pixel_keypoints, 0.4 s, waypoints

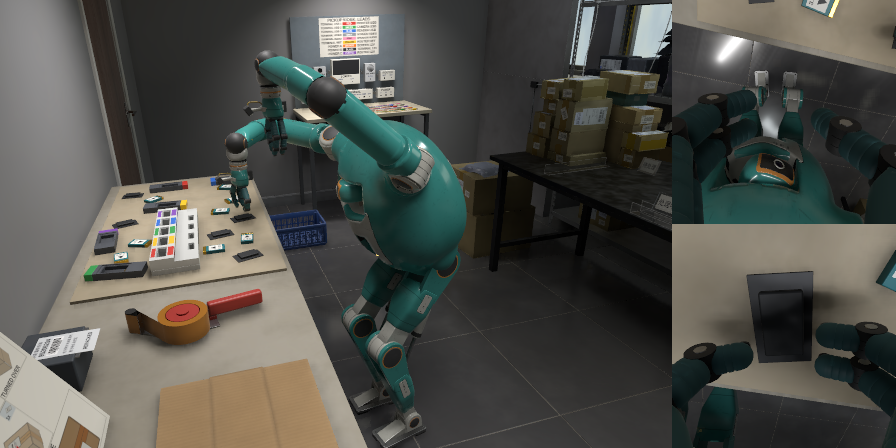R -330 -54 1705, 2 93 37, -50 -31 81, 39, tips 0 -29 130, 12 28 131, -12 28 131. L -178 -222 1412, 3 92 38, -43 -33 84, 38, tips 0 28 145, 12 -27 146, -12 -27 146. Base. Camera 637, -3 -92 -38

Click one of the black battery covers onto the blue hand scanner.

R403439506409492505404484505t500500500i500499500m500499500 L435324500436383503442390497t500500500i500500500m500500500
